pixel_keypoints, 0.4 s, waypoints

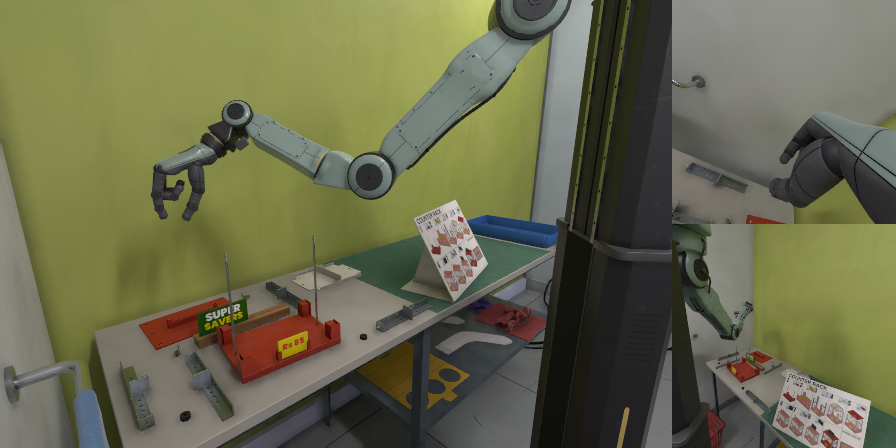R -361 -27 782, -16 98 15, -87 -6 -49, 14, tips 20 32 149, 20 80 150, 8 52 89, -13 48 79. Base. Camera 528, -2 -97 -24

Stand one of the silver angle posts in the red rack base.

R344401500362484518316478481t500466501i508539501m498542557r500500500 B500500500
